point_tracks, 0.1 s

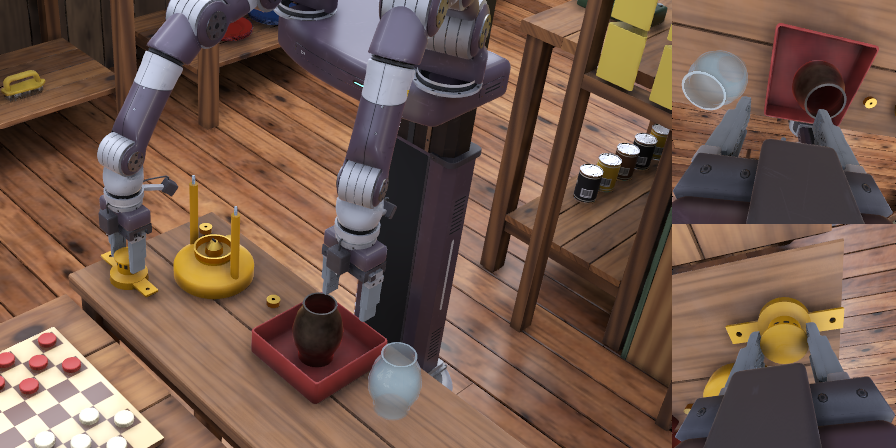R -386 61 1807, -7 81 58, -69 -46 56, 51. L 21 120 1573, -8 81 58, -69 -47 55, 74. Base. Camera 1983, 8 -81 -58
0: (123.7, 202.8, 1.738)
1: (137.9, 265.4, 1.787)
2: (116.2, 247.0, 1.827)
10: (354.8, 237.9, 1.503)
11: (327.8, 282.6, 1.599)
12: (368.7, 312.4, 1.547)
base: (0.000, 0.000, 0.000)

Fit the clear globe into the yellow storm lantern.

0: (123.8, 203.4, 1.738)
1: (136.5, 264.6, 1.790)
2: (117.8, 248.9, 1.824)
10: (382.8, 253.0, 1.471)
11: (353.9, 297.8, 1.567)
12: (396.5, 328.5, 1.515)
